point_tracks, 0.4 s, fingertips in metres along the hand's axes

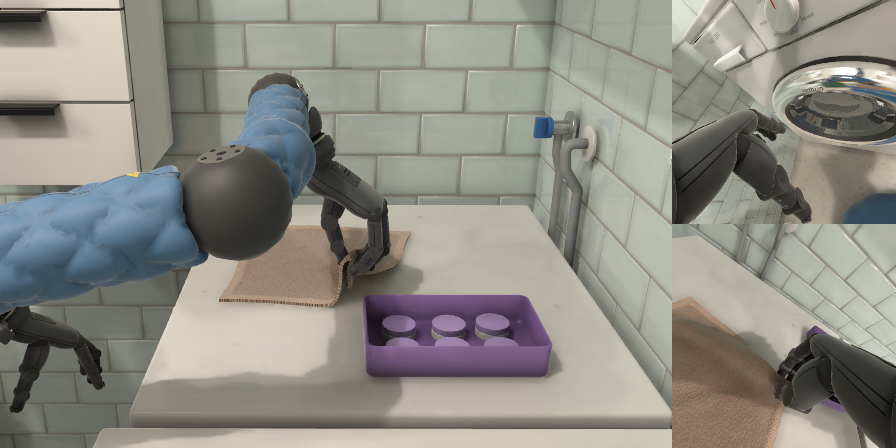R 19 43 936, -9 92 39, 98 16 -14, 4, tips 18 39 122, 25 59 123, 6 60 124, -13 57 121. L -413 247 1069, -8 95 30, -70 16 -69, 96, tips 17 13 122, 29 -106 123, 6 -107 125, -18 -107 121. Camera 1298, 0 -93 -38
0: (359.1, 169.2, 0.889)
1: (340.2, 254.9, 0.938)
2: (358.4, 258.0, 0.934)
3 thumb: (0.018, 0.039, 0.122)
4 index: (0.025, 0.059, 0.123)
5 middle: (0.006, 0.060, 0.124)
6 ring: (-0.013, 0.057, 0.121)
10: (53.4, 315.9, 1.033)
11: (17.5, 402.6, 1.029)
12: (93.3, 377.3, 1.110)
13 thumb: (0.017, 0.013, 0.122)
14 index: (0.029, -0.106, 0.123)
15 middle: (0.006, -0.107, 0.125)
16 ring: (-0.018, -0.107, 0.121)

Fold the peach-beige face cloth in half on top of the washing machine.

0: (327.8, 153.9, 0.881)
1: (307.2, 241.3, 0.927)
2: (322.5, 243.8, 0.926)
3 thumb: (0.018, 0.043, 0.120)
4 index: (0.025, 0.055, 0.123)
5 middle: (0.006, 0.058, 0.124)
6 ring: (-0.013, 0.056, 0.121)
10: (53.3, 316.1, 1.033)
11: (17.4, 402.8, 1.029)
12: (93.3, 377.4, 1.110)
